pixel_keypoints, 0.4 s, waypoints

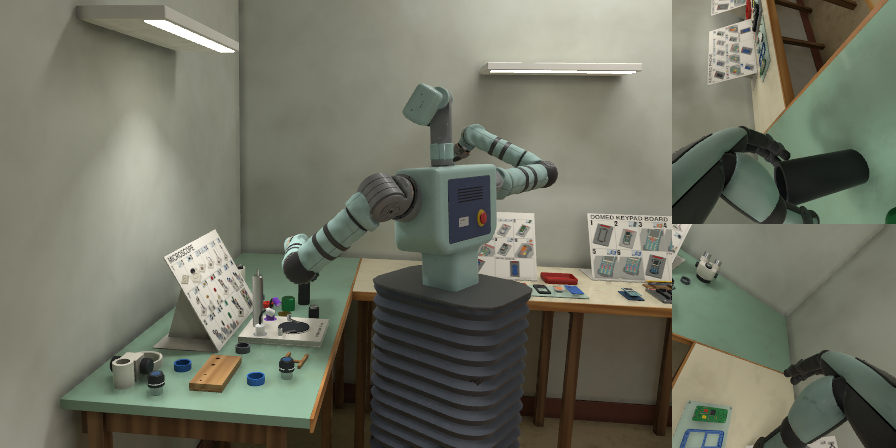R 411 -160 2137, -2 98 18, -78 -13 61, 81, tips 13 -10 103, 18 89 104, 3 90 105. L -112 194 1995, -40 68 61, -78 9 -62, 58, tips 13 -4 105, 20 -74 106, 6 -74 105. Base. Camera 631, 2 -98 -17

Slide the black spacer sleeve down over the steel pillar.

R609388500619437500595434500t500500500i500500500m500500500 L480547500459582502475578498t500497500i500503500m500506500 B500500500
